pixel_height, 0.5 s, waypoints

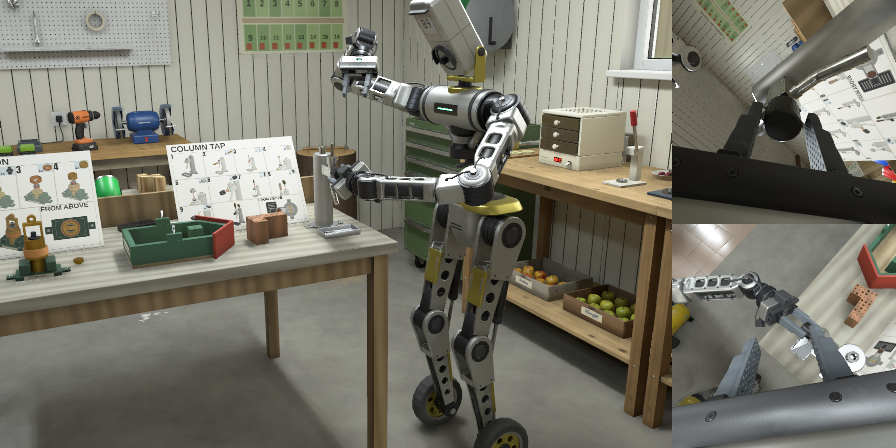R 55 156 2031, -17 74 -65, -97 0 25, 52. L 0 391 1965, -41 0 91, -72 62 -32, 44. Base. Camera 580, 0 27 96, 100 1 0

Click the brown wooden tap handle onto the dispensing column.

L337173190545500400500 B500500500
